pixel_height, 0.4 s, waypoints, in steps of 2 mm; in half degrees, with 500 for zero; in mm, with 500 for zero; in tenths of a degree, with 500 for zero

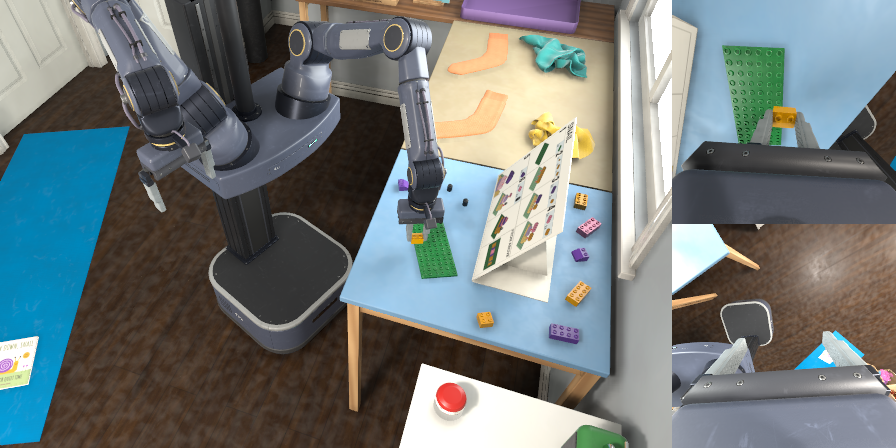R -313 704 713, 0 100 0, -67 0 -74, 110. L 186 1056 872, 0 100 -1, -100 0 -2, 31. Base. Camera 1886, -2 75 66, 100 3 0

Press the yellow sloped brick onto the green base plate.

R185187591500500500500 L428220409501496500469 B500500500
